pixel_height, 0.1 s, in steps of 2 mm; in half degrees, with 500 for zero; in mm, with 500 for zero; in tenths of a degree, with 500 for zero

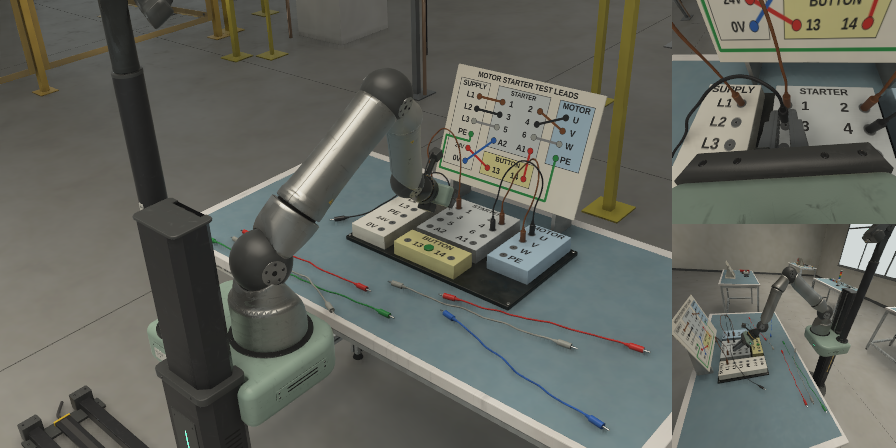R 213 954 1761, 48 59 64, 80 0 -60, 12. Base. Camera 1888, -3 49 87, 100 7 0

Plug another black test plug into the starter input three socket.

R446201465503500499488 B500500500
